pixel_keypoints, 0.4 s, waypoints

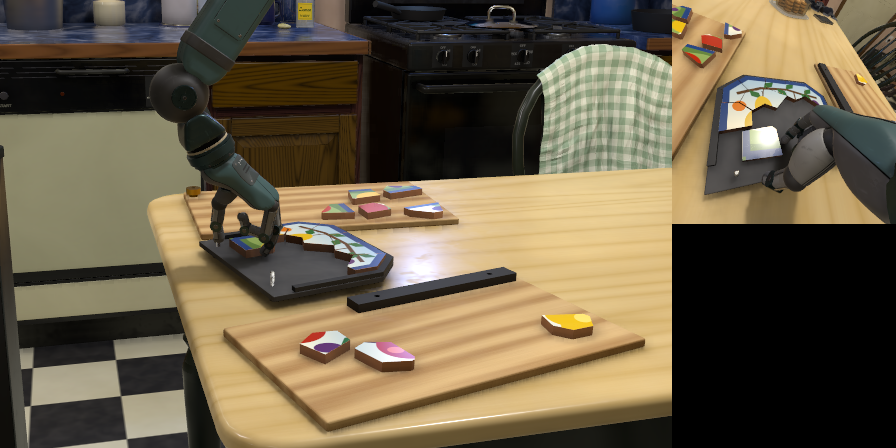R -132 24 1313, -20 81 55, 96 28 -5, 34, tips 15 13 124, 15 80 126, 6 43 74. Base. Camera 1198, 2 -96 -29

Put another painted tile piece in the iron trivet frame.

R412409523380509517413521522t500499500i500499500m500500500 B500500500
